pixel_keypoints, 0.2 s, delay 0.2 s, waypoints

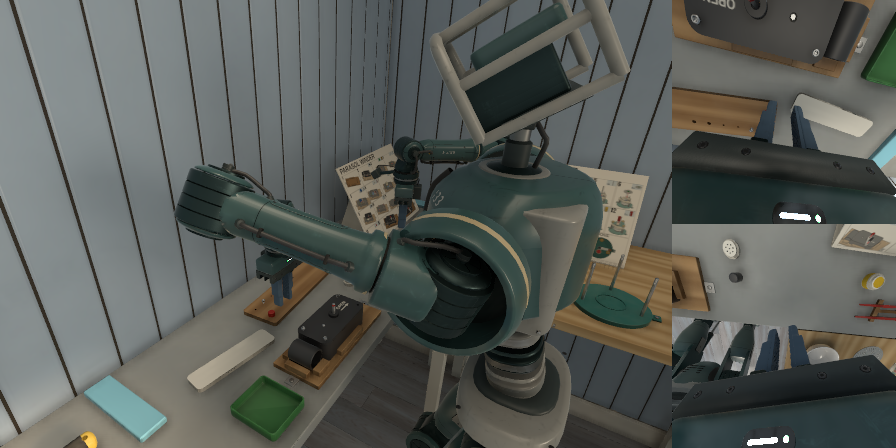R 188 -6 1104, -1 91 43, 22 -41 88, 15. L -122 168 894, 0 91 42, -53 36 -77, 22. Base. Camera 1494, 1 -90 -43

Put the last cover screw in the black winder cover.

R568436499564499500565492500 L431526543436599539433584542 B500500500
